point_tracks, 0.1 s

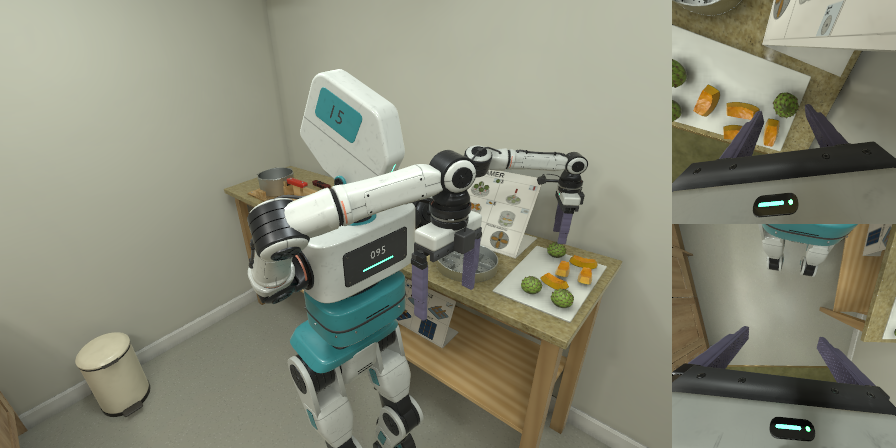R 215 142 744, 9 89 45, 81 -33 48, 128. L 783 36 1323, 8 89 45, 31 -45 84, 78. Base. Camera 800, -9 -89 -45
0: (447.1, 242.6, 0.690)
1: (418.0, 312.0, 0.708)
2: (468.5, 280.2, 0.780)
10: (565.2, 201.9, 1.269)
11: (556.3, 226.9, 1.364)
12: (561.3, 240.1, 1.282)
base: (0.000, 0.000, 0.000)

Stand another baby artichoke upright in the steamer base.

0: (447.0, 242.6, 0.689)
1: (417.8, 311.9, 0.708)
2: (468.3, 280.1, 0.780)
10: (565.3, 202.9, 1.271)
11: (556.6, 227.7, 1.366)
12: (561.6, 241.0, 1.284)
